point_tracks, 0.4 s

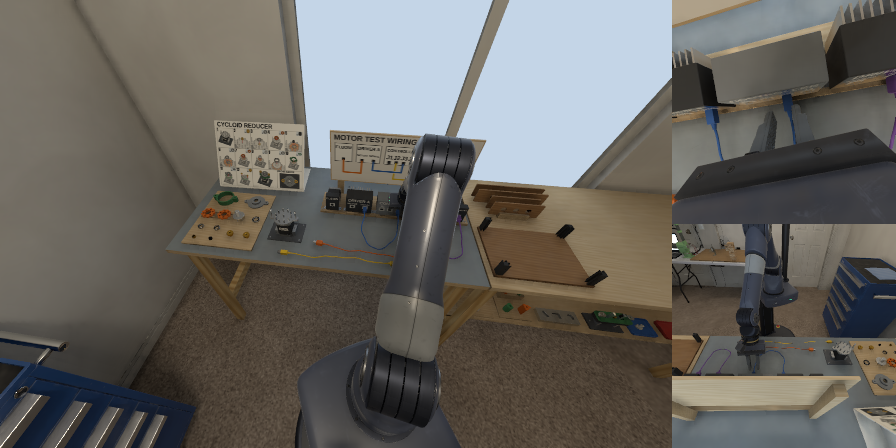R 250 -57 970, 2 27 96, 100 3 -2, 25. Base. Camera 762, 0 -67 -74
0: (405.1, 197.9, 0.854)
1: (391.6, 208.7, 0.970)
2: (402.9, 209.0, 0.969)
base: (0.000, 0.000, 0.000)

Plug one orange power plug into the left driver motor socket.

0: (395.6, 200.6, 0.828)
1: (379.0, 213.2, 0.938)
2: (390.0, 211.0, 0.946)
